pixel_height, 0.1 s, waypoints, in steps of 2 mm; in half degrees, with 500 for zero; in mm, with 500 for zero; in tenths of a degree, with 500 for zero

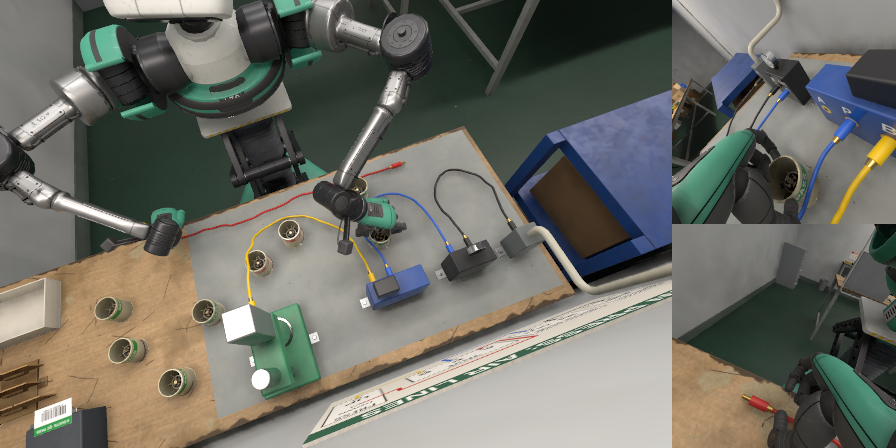R -522 771 309, -31 95 -10, -32 -1 95, 14, tips 17 27 106, 17 67 108, 7 44 74, -10 40 66, -22 39 60. L 50 758 290, 0 100 0, -100 0 -7, 33, tips 16 -15 110, 15 -80 112, 7 -44 64, -10 -42 57, -22 -41 51. Base. Camera 1609, -7 92 39, 100 8 0

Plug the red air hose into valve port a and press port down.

R167235419500499500501t499499500i499501500m500500499r500500499l500499499 L378233427500500500503t499503505i500498505m500500501r500501500l500500501 B500500500
